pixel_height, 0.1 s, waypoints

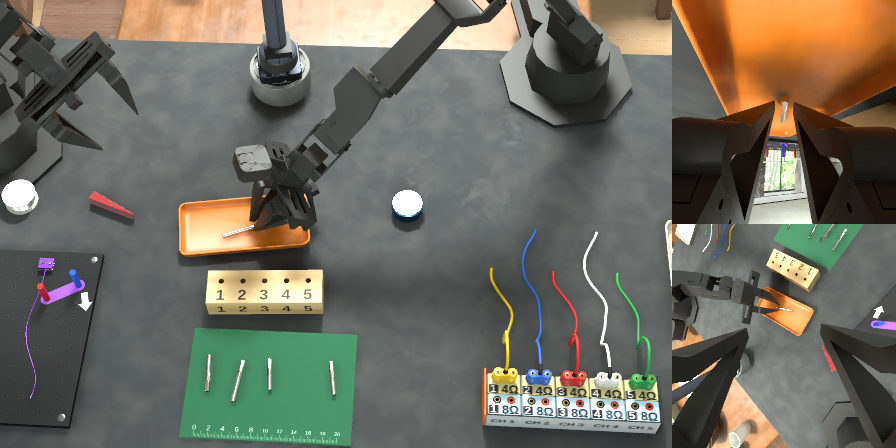R -340 1196 903, 54 83 -15, -73 38 -56, 66. L -172 1453 907, -61 77 -21, 32 -1 -95, 17. Camera 1475, -3 85 53, 100 3 0

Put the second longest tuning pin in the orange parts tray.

R112124279 L257217026501500498508
